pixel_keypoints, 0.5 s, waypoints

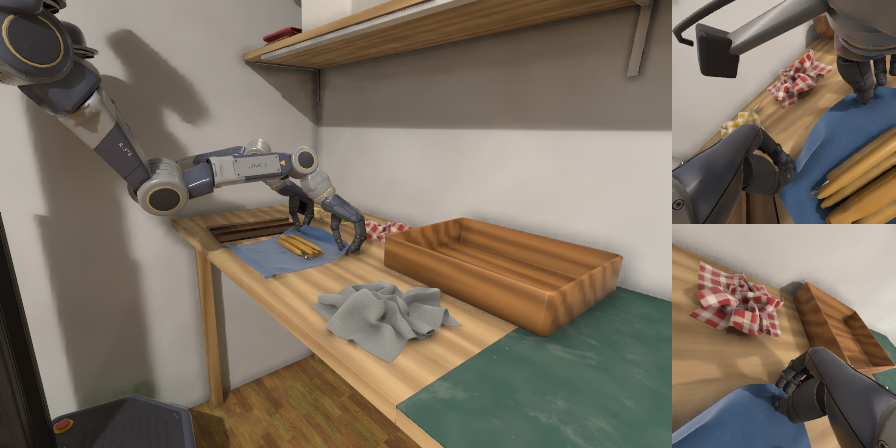R 28 55 910, -2 96 27, 100 2 0, 10, tips 16 34 125, 21 60 125, 4 59 125, -12 59 122, -27 61 109. L -96 7 1027, 1 96 27, -86 14 -49, 0, tips 14 -38 125, 23 -48 125, 7 -49 126, -10 -43 56, -22 -42 51. Base. Camera 1070, 1 -96 -27

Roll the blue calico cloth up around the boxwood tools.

R508462500504531500512531500t500511500i500492500m500491500r500490500l500490500 L464440500463503500469501500t503479492i497509496m498509495r499500500l501501501
